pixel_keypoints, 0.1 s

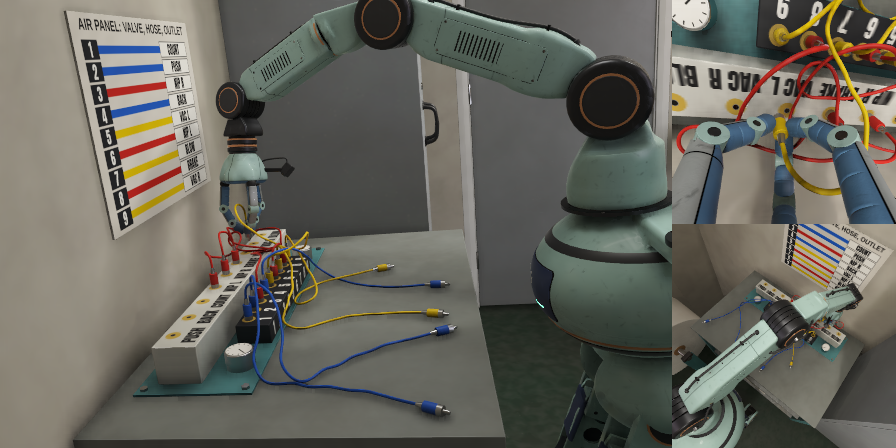R -184 7 1227, 2 99 10, -48 10 -87, 7, tips 0 -17 146, 8 5 145, -7 4 145. Base. Camera 1271, -11 -96 -26

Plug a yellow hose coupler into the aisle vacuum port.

R407418501412506498406508503t500512494i485491490m515491490
